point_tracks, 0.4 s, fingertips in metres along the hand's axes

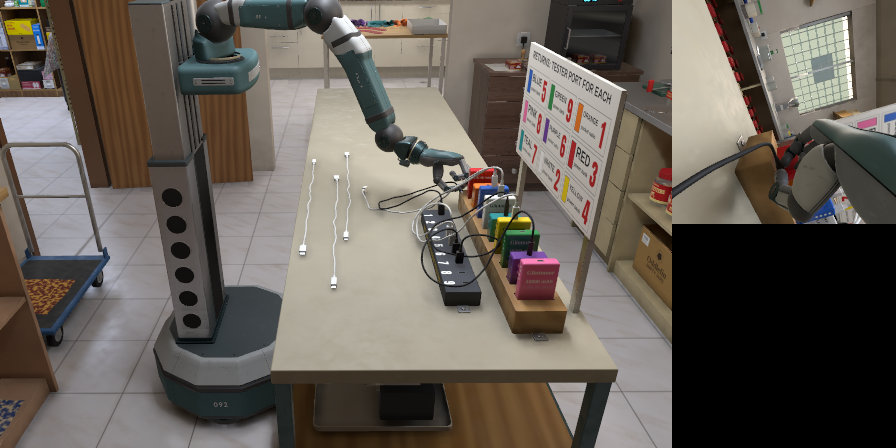R 326 -86 1446, 39 91 -15, 90 -41 -17, 0, tips 17 35 106, 19 55 108, 7 44 68. Base. Camera 639, -1 -89 -45
0: (441.5, 148.7, 1.464)
1: (457.0, 191.5, 1.448)
2: (464.3, 188.2, 1.444)
3 thumb: (0.017, 0.035, 0.106)
4 index: (0.019, 0.055, 0.108)
5 middle: (0.007, 0.044, 0.068)
base: (0.000, 0.000, 0.000)

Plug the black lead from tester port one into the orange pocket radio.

0: (443.2, 151.1, 1.467)
1: (458.8, 193.9, 1.451)
2: (466.0, 190.6, 1.448)
3 thumb: (0.018, 0.037, 0.105)
4 index: (0.019, 0.054, 0.108)
5 middle: (0.007, 0.043, 0.069)
